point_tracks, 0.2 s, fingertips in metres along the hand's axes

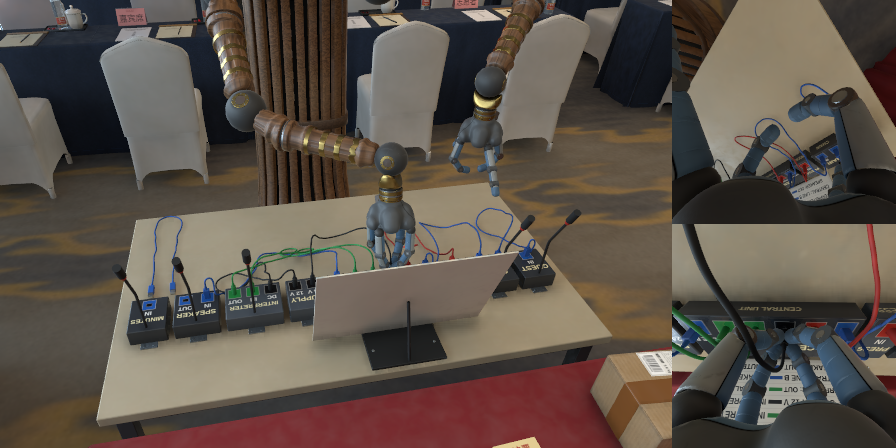R 143 105 1348, 3 93 36, 83 18 -53, 5, tips 0 -12 177, 13 1 177, 1 13 177, -12 0 178. L 418 -159 1558, 0 80 60, 98 -11 16, 24, tips 0 22 163, 146 0 157, 0 -22 163, -146 0 157. Base. Camera 965, 0 -80 -60
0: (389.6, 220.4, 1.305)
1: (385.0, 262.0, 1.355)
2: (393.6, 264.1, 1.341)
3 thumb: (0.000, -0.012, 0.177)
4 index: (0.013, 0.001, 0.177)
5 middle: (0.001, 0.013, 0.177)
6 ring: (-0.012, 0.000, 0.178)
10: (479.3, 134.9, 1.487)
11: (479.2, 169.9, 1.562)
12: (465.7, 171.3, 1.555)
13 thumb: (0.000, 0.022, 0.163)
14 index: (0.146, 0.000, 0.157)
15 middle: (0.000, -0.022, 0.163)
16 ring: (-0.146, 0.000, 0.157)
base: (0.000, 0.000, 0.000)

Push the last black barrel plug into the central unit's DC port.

0: (389.3, 224.6, 1.312)
1: (385.5, 266.0, 1.361)
2: (392.2, 267.7, 1.350)
3 thumb: (0.000, 0.013, 0.159)
4 index: (-0.025, 0.000, 0.148)
5 middle: (0.000, -0.024, 0.147)
6 ring: (0.026, 0.000, 0.146)
10: (479.4, 135.0, 1.486)
11: (479.3, 170.0, 1.561)
12: (465.7, 171.4, 1.554)
13 thumb: (0.000, 0.021, 0.162)
15 middle: (0.000, -0.022, 0.162)
16 ring: (-0.146, 0.000, 0.158)
